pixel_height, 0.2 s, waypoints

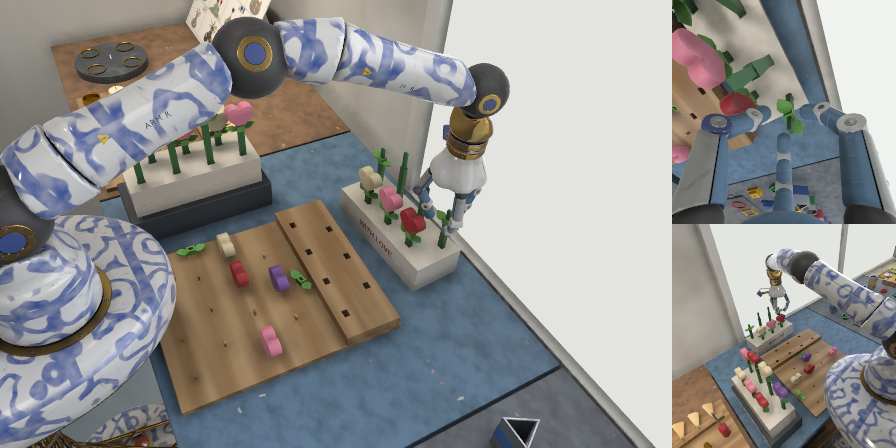R 211 655 673, -3 100 1, 89 3 -46, 37, tips 0 -25 147, 25 15 147, -22 13 147. Base. Camera 792, 2 71 70, 100 -4 0

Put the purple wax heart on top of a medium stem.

R444207160500500500498t500500500i496499500m500500500 B500500500
